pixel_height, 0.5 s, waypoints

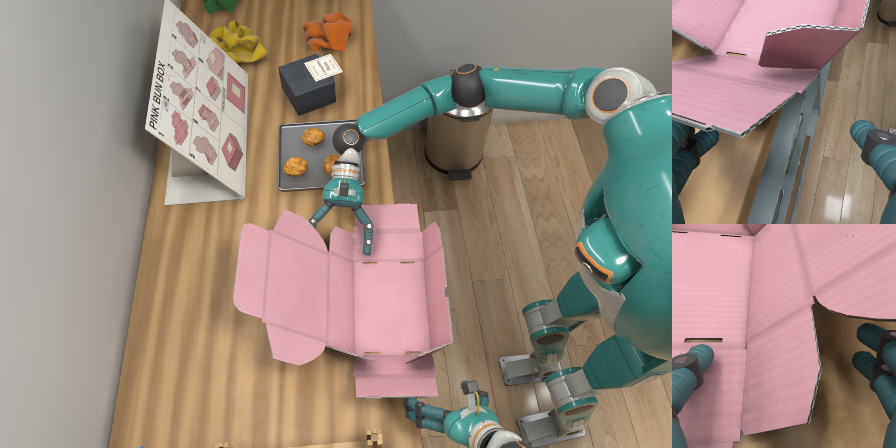R -53 1088 645, -12 49 -87, -99 -14 5, 105, tips 0 -62 146, 12 61 146, -12 60 147. L 128 1059 310, -36 67 65, 93 23 28, 100, tips 0 59 146, 12 -58 147, -12 -57 146. Base. Camera 1115, -5 84 54, 100 5 0

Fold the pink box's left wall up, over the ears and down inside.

R339245026t500500500i500499500m500500500 L437394056500500500501t500500500i500500500m500500500
